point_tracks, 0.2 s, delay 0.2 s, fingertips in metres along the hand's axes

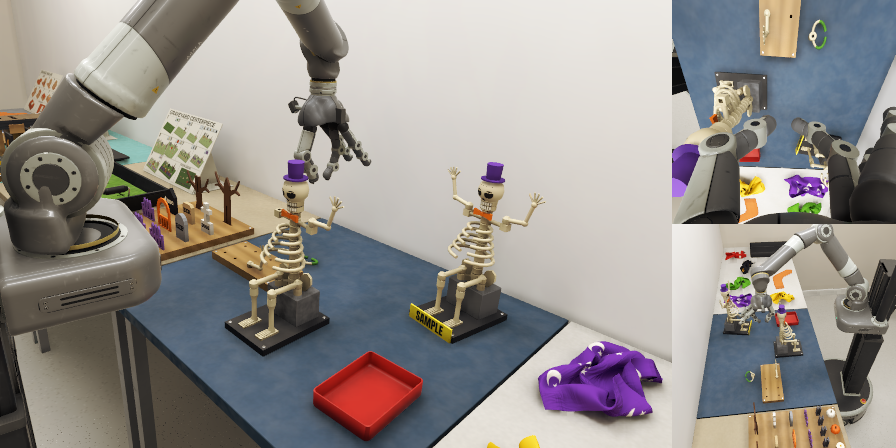R -35 -121 1151, -4 93 36, 70 -23 67, 20, tips 0 -23 176, 30 124 157, 0 21 178, -30 125 157. Base. Camera 636, 5 -93 -37
0: (321.3, 118.4, 1.107)
1: (313.5, 172.1, 1.137)
2: (326.0, 169.4, 1.164)
3 thumb: (0.000, -0.023, 0.176)
4 index: (0.030, 0.124, 0.157)
5 middle: (0.000, 0.021, 0.178)
6 ring: (-0.030, 0.125, 0.157)
base: (0.000, 0.000, 0.000)

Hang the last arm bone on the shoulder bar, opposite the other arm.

0: (284.2, 137.6, 1.169)
1: (277.6, 188.0, 1.200)
2: (290.3, 185.0, 1.226)
3 thumb: (0.000, -0.022, 0.176)
4 index: (0.030, 0.124, 0.158)
5 middle: (0.000, 0.020, 0.178)
